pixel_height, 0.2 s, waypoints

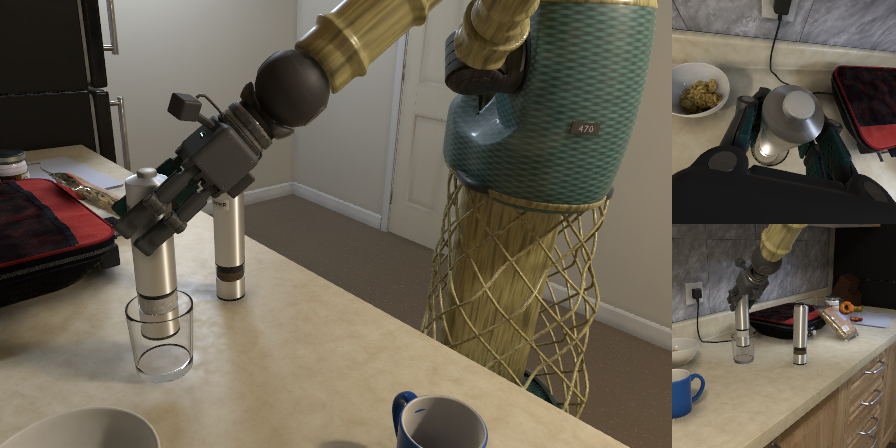R -210 227 534, -71 63 -30, -39 0 92, 45. Camera 434, 2 38 92, 100 -5 0

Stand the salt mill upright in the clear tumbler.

R142240182500500500490
